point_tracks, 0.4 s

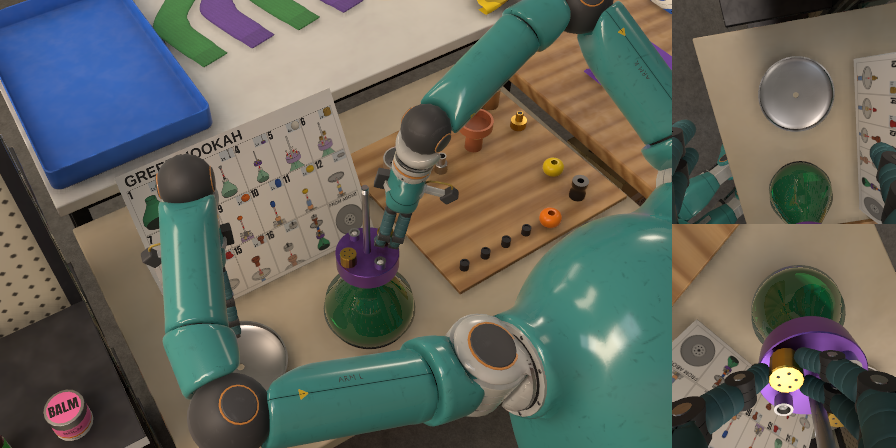R 84 10 1320, -19 62 76, -11 76 -64, 18, tips 0 -18 146, 12 16 147, -12 19 146. L -177 98 1185, 5 64 76, -31 -72 62, 126, tips 0 75 145, 12 -74 147, -12 -74 147. Base. Camera 1231, -5 -64 -76
0: (404.7, 181.1, 1.229)
1: (387.1, 220.4, 1.333)
2: (385.5, 238.1, 1.308)
3: (0.000, -0.018, 0.146)
4: (0.012, 0.016, 0.147)
5: (-0.012, 0.019, 0.146)
10: (200.9, 238.7, 1.093)
11: (204.9, 253.0, 1.231)
12: (226.2, 329.4, 1.140)
13: (0.000, 0.075, 0.145)
14: (0.012, -0.074, 0.147)
15: (-0.012, -0.074, 0.147)
base: (0.000, 0.000, 0.000)

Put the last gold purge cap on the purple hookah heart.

0: (404.1, 182.0, 1.229)
1: (387.0, 220.9, 1.333)
2: (384.5, 238.2, 1.310)
3: (0.000, -0.019, 0.146)
4: (0.012, 0.017, 0.147)
5: (-0.012, 0.020, 0.146)
10: (200.7, 238.4, 1.093)
11: (204.7, 252.7, 1.231)
12: (226.0, 329.1, 1.140)
